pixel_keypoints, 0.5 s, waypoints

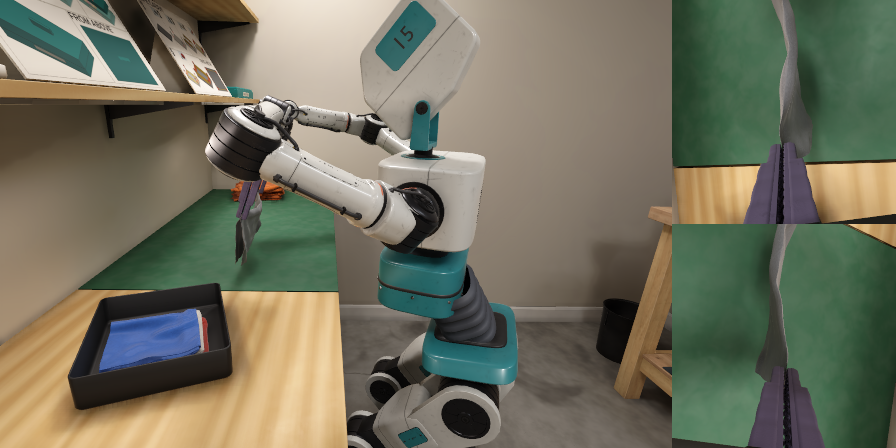R -243 -112 1176, -34 94 7, -93 -33 -15, 3. L -229 -28 910, -37 81 45, 93 34 15, 2. Base. Camera 443, 2 -95 -31

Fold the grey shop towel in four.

R438401502430456505420450503 L422428511411493505405489506 B500500500
